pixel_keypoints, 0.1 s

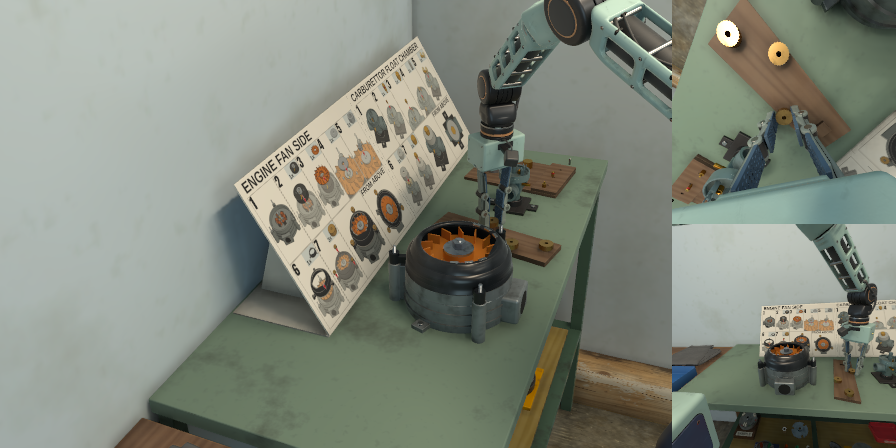R 322 -17 1538, 6 87 50, -91 25 -34, 26. Base. Camera 807, -6 -87 -50

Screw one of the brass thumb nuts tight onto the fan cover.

R656403496659480495647486497 B500500500
